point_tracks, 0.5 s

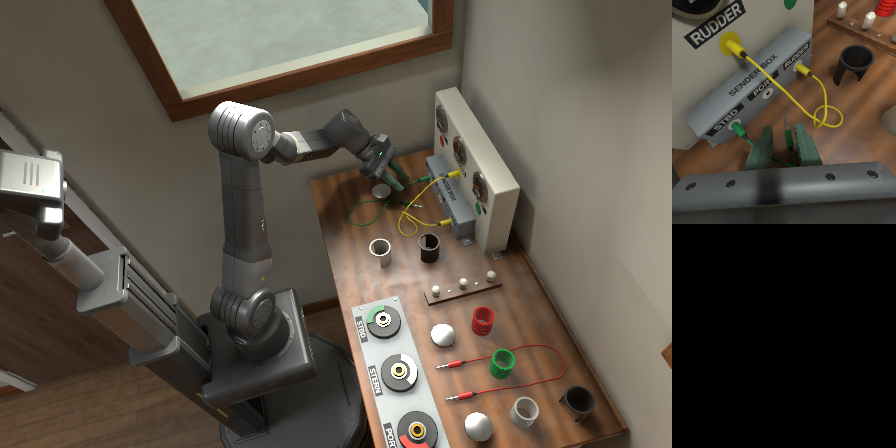R 181 -117 1283, 72 60 34, -47 79 -40, 27. Camera 1940, -16 -60 -79
0: (370.3, 152.4, 1.242)
1: (403.8, 174.5, 1.292)
2: (396.8, 187.3, 1.273)

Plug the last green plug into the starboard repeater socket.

0: (369.8, 160.2, 1.271)
1: (402.8, 181.3, 1.321)
2: (397.3, 193.4, 1.297)
